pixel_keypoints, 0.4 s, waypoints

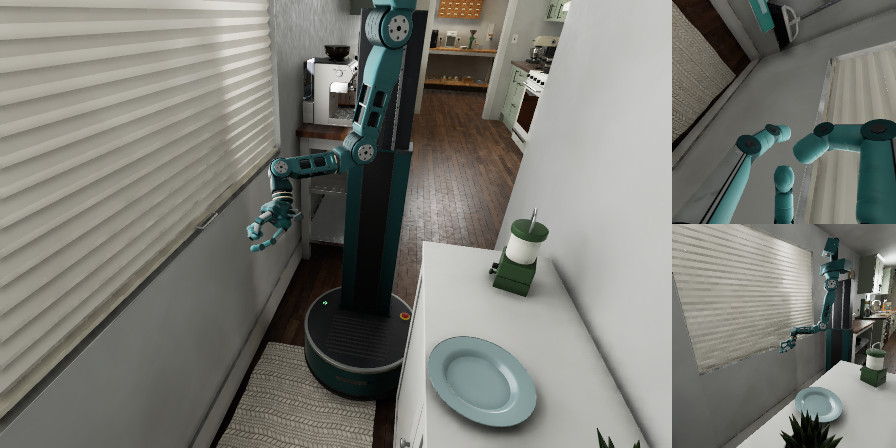R -226 63 1010, -49 78 -40, -77 -60 -21, 9, tips 0 0 153, 17 10 112, -17 10 112. Camera 1482, 3 -86 -51

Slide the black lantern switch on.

R464495457459558458448550441t500499500i500500501m500500501
